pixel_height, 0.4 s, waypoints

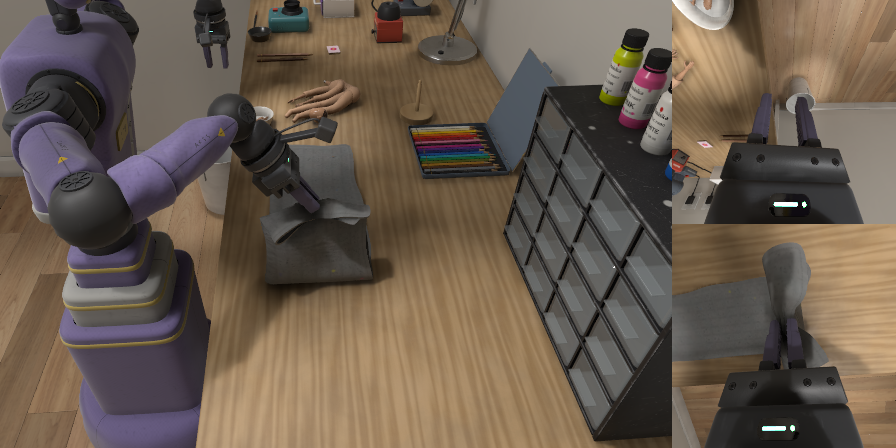R -39 526 632, 56 83 3, 6 0 -100, 7. L -279 574 1198, 0 100 0, -100 0 8, 27. Camera 689, 0 67 74, 100 0 0

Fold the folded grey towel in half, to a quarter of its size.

R309160169501500499498 L217061114
